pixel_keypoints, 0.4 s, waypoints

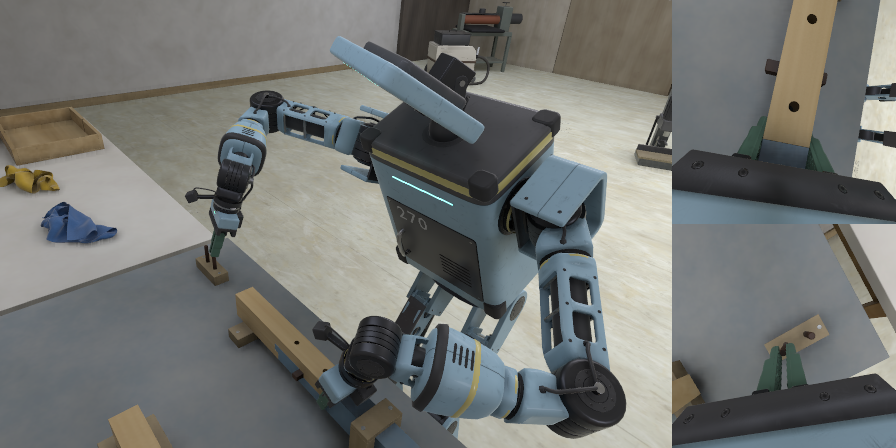R -308 67 1177, -32 87 37, -38 -48 79, 8. L -2 312 847, -30 61 73, 77 -30 57, 44. Base. Camera 742, 4 -87 -50

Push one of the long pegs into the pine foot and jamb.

R392446452382515455380509450 L518715500509742496486764503 B500500500
